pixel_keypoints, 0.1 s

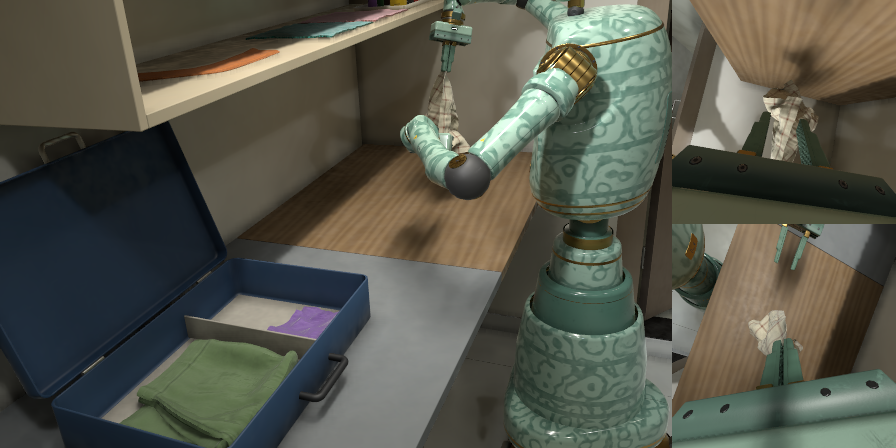R 317 -449 1877, -13 99 8, -97 -11 -20, 2. L 277 -200 1770, 37 8 93, -93 -7 37, 36. Base. Camera 748, -9 -92 -39

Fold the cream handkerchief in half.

R614203500613267500604265500 B500500500
